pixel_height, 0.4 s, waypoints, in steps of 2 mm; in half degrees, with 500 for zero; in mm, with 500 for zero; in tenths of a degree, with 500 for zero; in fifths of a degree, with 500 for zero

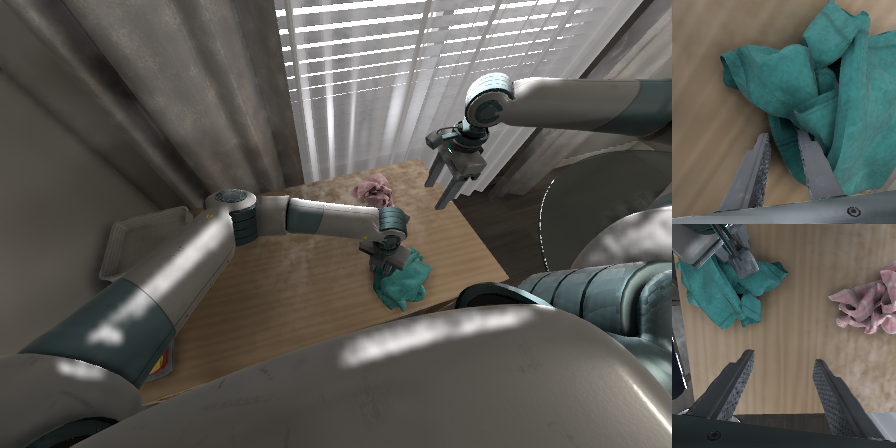R 275 481 405, 0 100 0, -13 0 99, 70. L 138 690 262, 6 100 -3, 85 -7 -52, 32. Base. Head -17 57. Camera 1469, 0 84 54, 100 0 0

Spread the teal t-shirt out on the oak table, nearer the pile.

R434193494 L378270388 B500500500 E501500
